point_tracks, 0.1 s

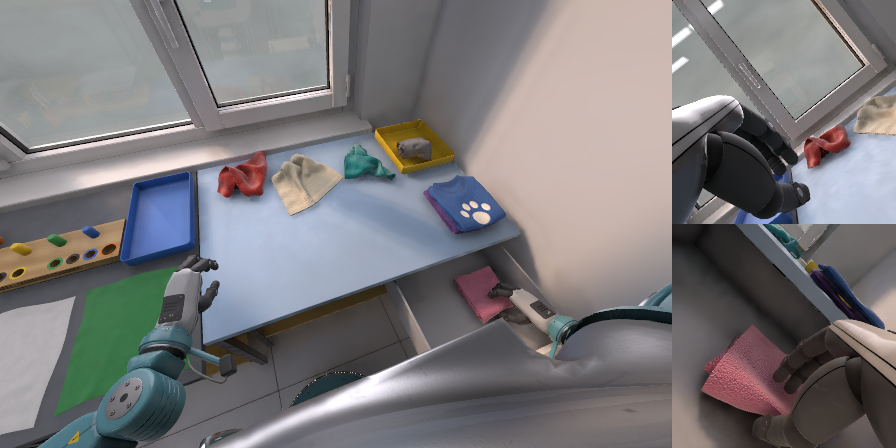R 456 226 682, -11 30 95, -32 -91 25, 38, tips 15 20 124, 21 73 126, 4 71 125. L -249 106 490, -4 -7 100, 17 98 8, 20, tips 15 -29 124, 21 -64 125, 4 -64 125. Base. Head -20 54. Camera 1307, 0 -58 -81
0: (535.7, 304.1, 0.569)
1: (502.7, 313.9, 0.675)
2: (492.5, 293.5, 0.690)
3: (0.015, 0.020, 0.124)
4: (0.021, 0.073, 0.126)
5: (0.004, 0.071, 0.125)
10: (174.4, 298.4, 0.370)
11: (213.5, 285.2, 0.491)
12: (209.2, 265.9, 0.488)
13: (0.015, -0.029, 0.124)
14: (0.021, -0.064, 0.125)
15: (0.004, -0.064, 0.125)
base: (0.000, 0.000, 0.000)
head: (-0.351, 0.951)

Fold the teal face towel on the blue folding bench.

0: (536.7, 304.8, 0.566)
1: (504.1, 315.4, 0.671)
2: (493.2, 293.8, 0.687)
3: (0.015, 0.019, 0.125)
4: (0.021, 0.075, 0.125)
5: (0.004, 0.075, 0.125)
10: (174.5, 298.4, 0.370)
11: (213.6, 285.3, 0.491)
12: (209.3, 265.9, 0.488)
13: (0.015, -0.029, 0.125)
15: (0.004, -0.065, 0.125)
